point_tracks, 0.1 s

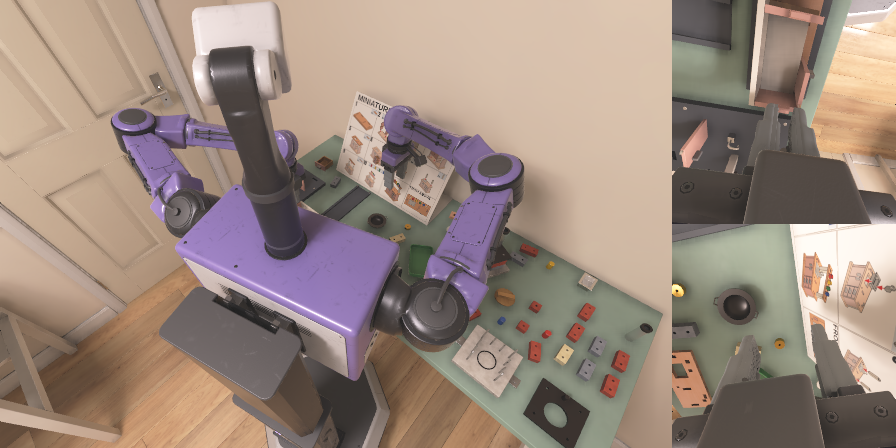R 184 -140 1031, 5 62 78, 69 -59 42, 51. L -135 -75 1026, 5 62 78, -69 58 -42, 13. Base. Camera 865, -5 -63 -78
0: (397.4, 147.3, 0.938)
1: (386.6, 184.2, 1.016)
2: (400.6, 172.2, 1.046)
10: (285.2, 169.9, 0.933)
11: (287.7, 201.7, 1.020)
12: (295.6, 195.9, 1.033)
base: (0.000, 0.000, 0.000)

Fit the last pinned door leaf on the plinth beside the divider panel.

0: (397.3, 147.3, 0.939)
1: (386.6, 184.2, 1.017)
2: (400.5, 172.2, 1.047)
10: (286.7, 155.8, 0.965)
11: (289.0, 187.8, 1.052)
12: (296.6, 182.3, 1.066)
